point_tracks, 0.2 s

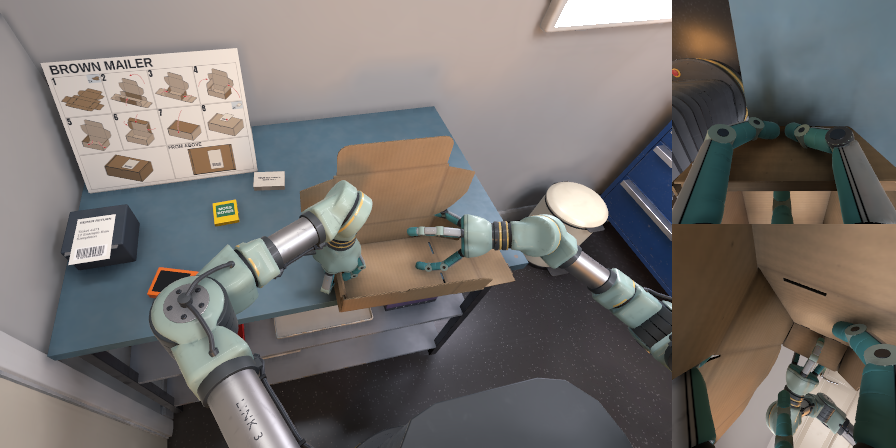R 184 29 827, -93 3 35, -21 75 -62, 120, tips 0 -68 147, 59 34 146, -59 34 147. L -6 114 808, -8 59 81, -66 -64 40, 17, tips 0 10 143, 13 -7 139, -20 -16 142. Base. Camera 1544, 4 -59 -81
0: (476.2, 235.2, 0.784)
1: (420.5, 212.8, 0.870)
2: (415.8, 261.8, 0.784)
3: (0.000, -0.068, 0.147)
4: (0.059, 0.034, 0.146)
5: (-0.059, 0.034, 0.147)
10: (337.0, 245.9, 0.712)
11: (326.5, 269.7, 0.816)
12: (337.8, 281.7, 0.801)
13: (0.000, 0.010, 0.143)
14: (0.013, -0.007, 0.139)
15: (-0.020, -0.016, 0.142)
base: (0.000, 0.000, 0.000)

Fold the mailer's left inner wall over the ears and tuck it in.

0: (474.2, 239.5, 0.796)
1: (420.1, 213.2, 0.889)
2: (414.2, 270.7, 0.792)
3: (0.000, -0.066, 0.147)
4: (0.100, 0.037, 0.129)
10: (345.4, 249.6, 0.727)
11: (329.2, 276.1, 0.823)
12: (335.1, 282.8, 0.816)
13: (0.000, -0.004, 0.135)
14: (0.013, -0.007, 0.138)
15: (-0.001, -0.001, 0.134)
